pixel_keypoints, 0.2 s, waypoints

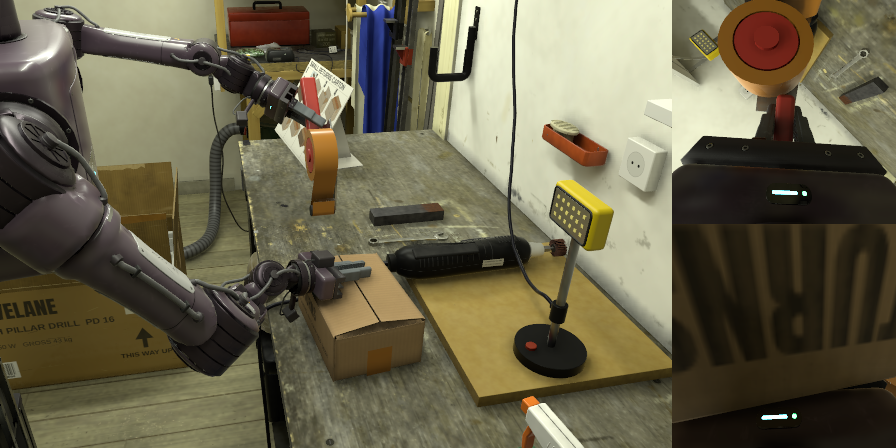R 52 91 1170, 86 -7 50, -48 -42 77, 15. L -39 -219 1280, 86 51 6, -21 24 95, 22. Base. Camera 765, 1 -88 -48

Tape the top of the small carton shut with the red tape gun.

R473586506530582506521570506 L435306500481352492482346508 B500500500
